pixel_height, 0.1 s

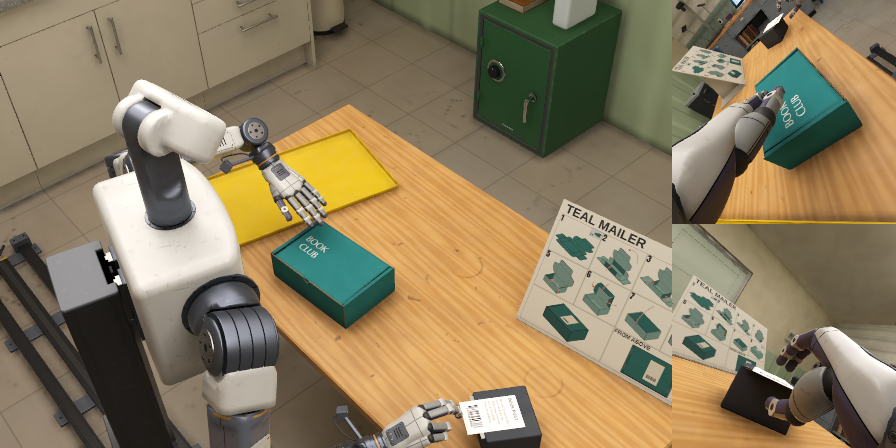R 129 1417 951, 82 45 35, 47 -88 5, 42, tips 15 18 125, 23 75 125, 6 75 125, -10 40 66, -22 39 60. L -201 1393 1543, 12 99 -8, -68 14 72, 30, tips 55 -104 74, 27 -144 97, 4 -154 102, -18 -145 98, -40 -123 85. Base. Camera 1500, -4 68 73, 100 6 0

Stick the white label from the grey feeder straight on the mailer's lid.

R448418082500500500493t500507500i500495500m500496500r500500500l500500500 L290215107500500500499t500500500i501501500m500500500r500500500l500500499 B500500500
